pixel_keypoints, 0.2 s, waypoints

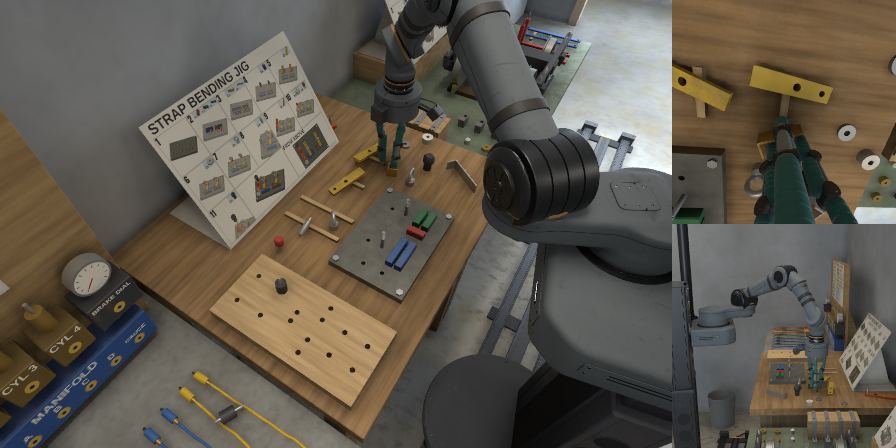R 137 -163 1052, 2 64 77, -28 -74 62, 26. Base. Camera 741, -2 -63 -77

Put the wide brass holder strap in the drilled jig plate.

R558340499555404507553396492 B500500500
